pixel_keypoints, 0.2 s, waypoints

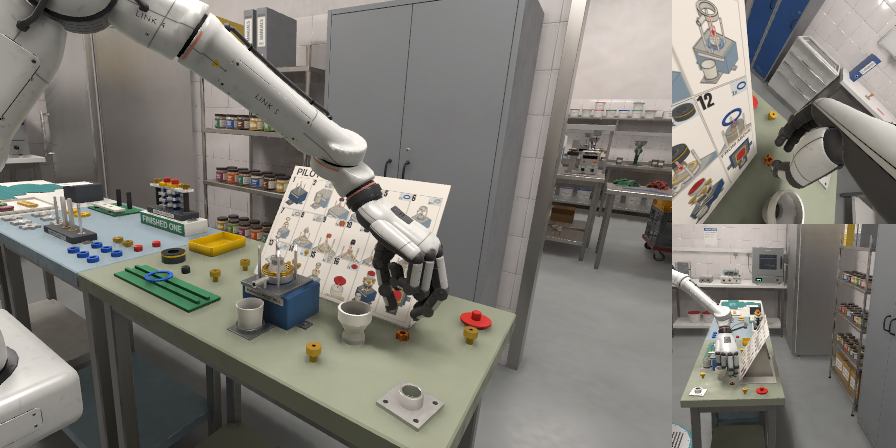R 123 143 690, -4 97 25, 91 14 -40, 26, tips 21 42 176, 34 90 178, 9 90 178, -14 57 94, -30 55 85. Base. Camera 371, 5 -97 -25

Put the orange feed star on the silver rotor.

R572531505553622507580631503t500500500i500500500m500500500r500500500l501500499 B500500500
